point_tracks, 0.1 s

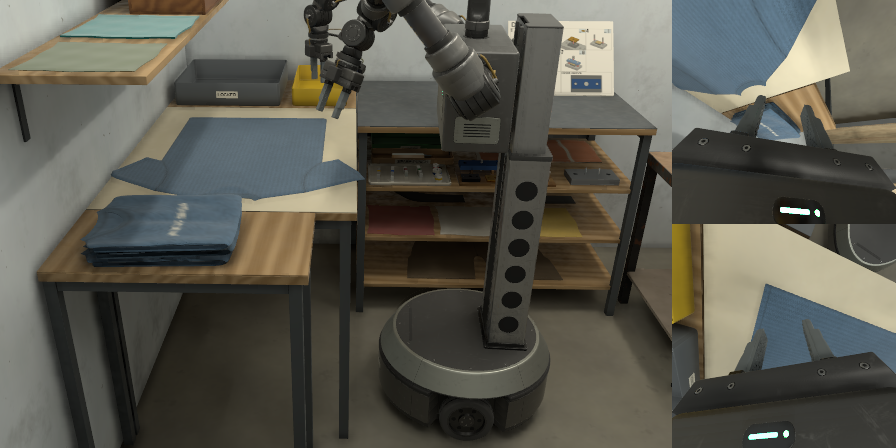R -58 -504 2397, 0 89 45, 53 38 -76, 50. L -20 -304 1866, -37 90 21, 69 42 -59, 50. Base. Camera 803, 0 -89 -45
0: (317.5, 40.9, 2.343)
1: (312.9, 74.0, 2.424)
2: (323.3, 78.5, 2.370)
10: (344.4, 66.7, 1.841)
11: (336.5, 113.7, 1.846)
12: (318.6, 105.0, 1.887)
base: (0.000, 0.000, 0.000)

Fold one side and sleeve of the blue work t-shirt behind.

0: (316.9, 46.2, 2.362)
1: (311.0, 79.1, 2.440)
2: (324.2, 83.1, 2.393)
10: (345.4, 74.5, 1.875)
11: (342.0, 121.3, 1.886)
12: (322.0, 113.3, 1.921)
